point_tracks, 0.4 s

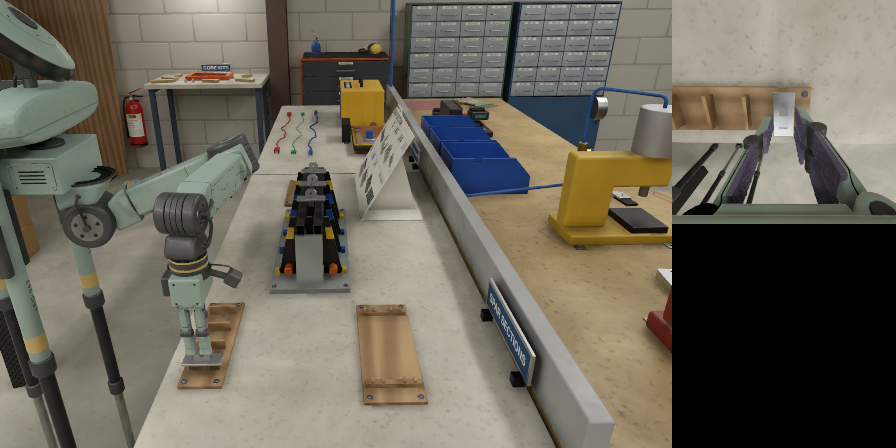R -244 207 924, 1 91 42, 1 42 -91, 27. Base. Camera 643, -1 -91 -41
0: (190.8, 280.4, 0.874)
1: (202.3, 330.0, 0.945)
2: (196.3, 346.2, 0.902)
base: (0.000, 0.000, 0.000)

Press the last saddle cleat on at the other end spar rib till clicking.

0: (193.1, 293.5, 0.886)
1: (203.8, 341.9, 0.957)
2: (197.9, 358.3, 0.914)
